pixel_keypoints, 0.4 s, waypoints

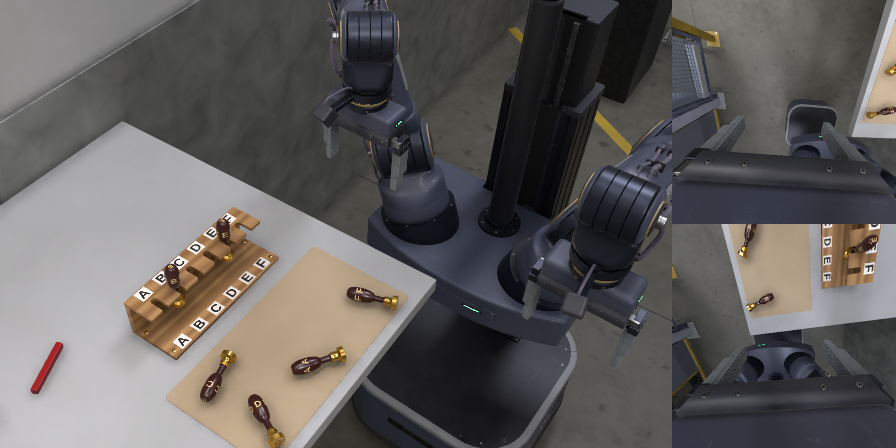R 42 -91 1177, 0 70 72, -79 -44 42, 110. L 299 136 975, -1 70 72, -79 -44 42, 110. Base. Camera 1860, 1 -70 -71

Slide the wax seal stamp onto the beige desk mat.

R470331507495442515449407499 L757565500688621500782697500 B500500500
